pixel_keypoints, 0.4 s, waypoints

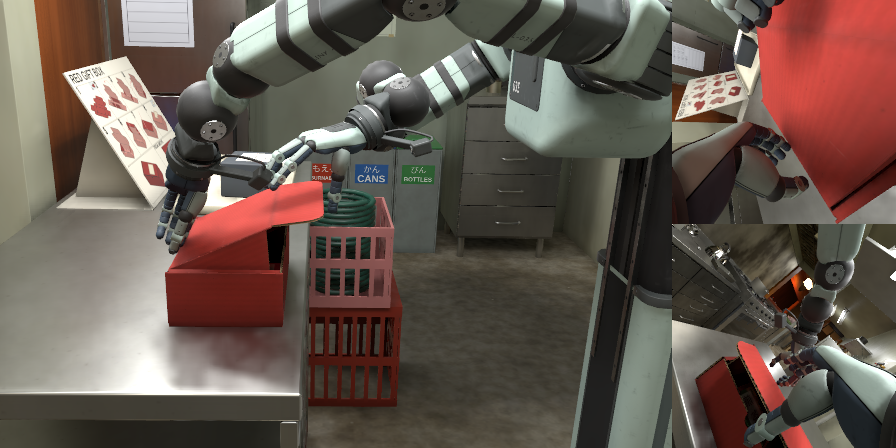R -44 -39 898, -41 91 9, -78 -30 -54, 81, tips 13 -11 103, 18 89 104, 3 89 105, -10 90 102. L -212 23 881, -34 94 10, 16 16 -97, 37, tips 13 -15 105, 18 -66 105, 3 -63 105, -11 -64 102. Base. Camera 1244, 2 -95 -31

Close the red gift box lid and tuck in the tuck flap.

R485345503478483503417447503t500500500i500500500m500501500 L370403502340537503343526498t500500500i501501500m500500501r500501500 B500500500
